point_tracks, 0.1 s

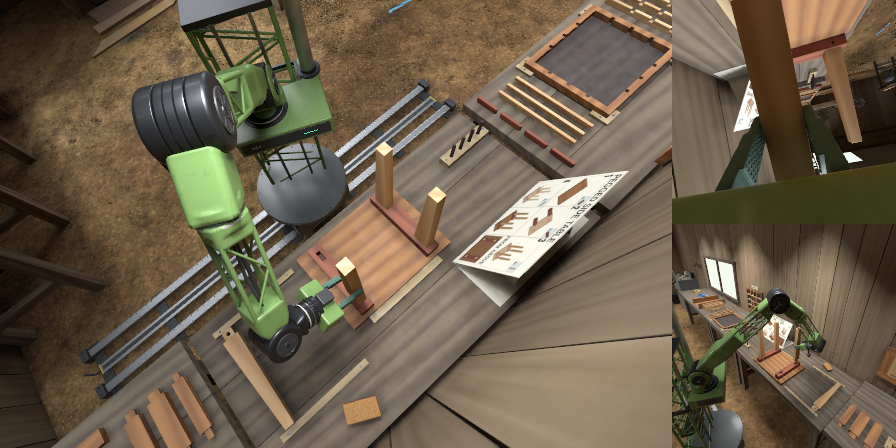R 43 152 905, 72 -36 59, -64 -68 36, 46. Base. Camera 1157, -13 -37 -92
0: (316.6, 306.0, 0.834)
1: (360.5, 292.1, 0.893)
2: (343.6, 272.9, 0.917)
base: (0.000, 0.000, 0.000)

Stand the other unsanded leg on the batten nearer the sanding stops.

0: (316.4, 306.5, 0.835)
1: (359.0, 291.1, 0.895)
2: (344.6, 274.7, 0.916)
